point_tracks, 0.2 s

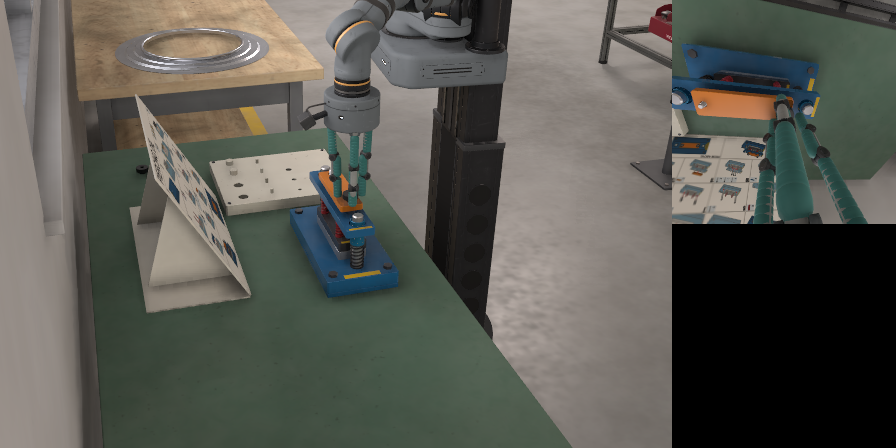R 28 -59 1573, 0 87 49, 92 19 -34, 37. Base. Camera 879, 1 -88 -48
0: (350.6, 131.9, 1.514)
1: (335.8, 188.6, 1.582)
2: (363.9, 194.1, 1.563)
base: (0.000, 0.000, 0.000)

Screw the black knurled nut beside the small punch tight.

0: (350.5, 131.9, 1.514)
1: (334.6, 190.4, 1.575)
2: (364.8, 192.2, 1.570)
